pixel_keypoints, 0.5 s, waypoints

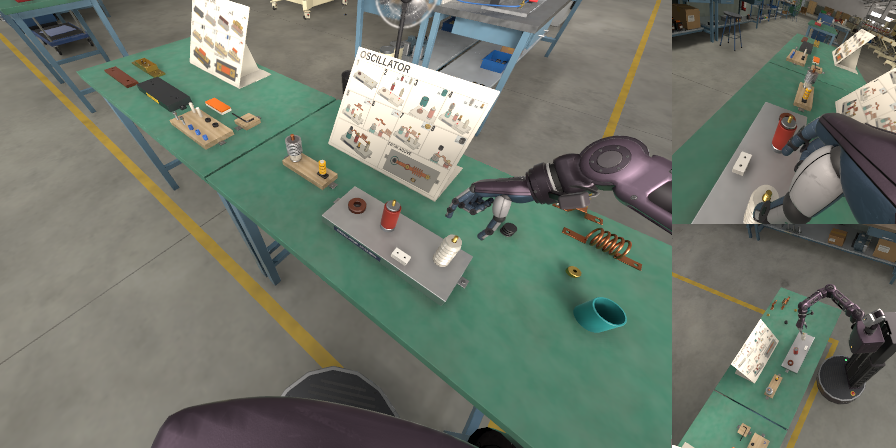R 247 -2 476, -29 76 59, -67 -60 44, 36, tips 13 6 105, 13 73 106, 5 36 62, -8 33 56, -18 33 50. Base. Head 11 54. Camera 1398, 0 -59 -81

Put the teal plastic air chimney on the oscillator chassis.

R697407508645497454625468462t500499500i500500500m500500500r500500500l500499499 B500500500
